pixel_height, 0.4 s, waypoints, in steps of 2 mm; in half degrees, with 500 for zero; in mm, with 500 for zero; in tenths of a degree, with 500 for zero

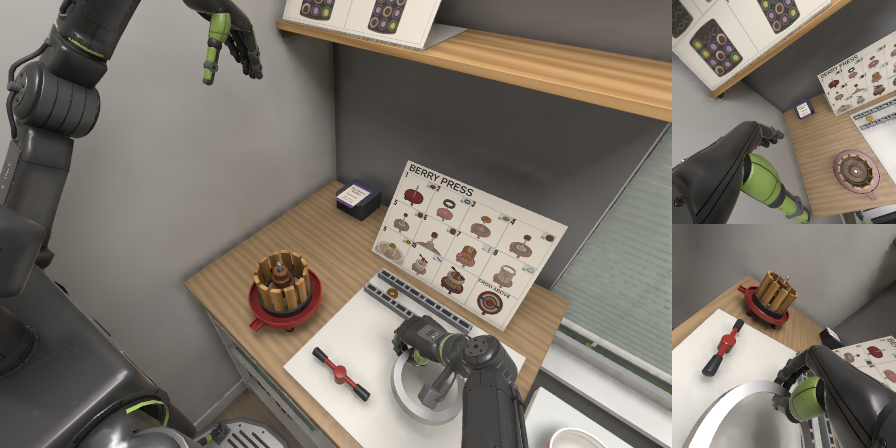R 133 690 323, -9 99 12, -58 -15 80, 8, tips 15 32 124, 23 55 125, 7 55 125, -10 42 56, -22 42 51. L -187 211 614, -10 97 -20, -49 -22 -84, 96, tips 15 12 123, 21 -106 124, 4 -106 125, -13 -107 122, -28 -104 102. Base. Camera 1651, -2 69 72, 100 2 0

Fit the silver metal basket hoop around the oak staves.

R370320502495497499492t501512496i500495498m499495498r500500500l501499500 L234074720500500500500 B500500500
